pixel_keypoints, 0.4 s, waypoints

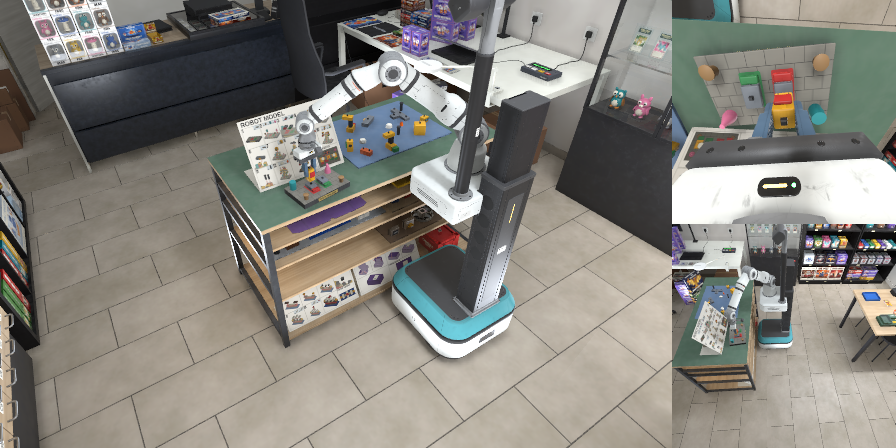R -107 -212 1807, 4 75 66, -78 44 -45, 27. Base. Camera 1120, -4 -76 -65

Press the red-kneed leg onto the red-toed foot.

R471384501475420498472423504 B500500500
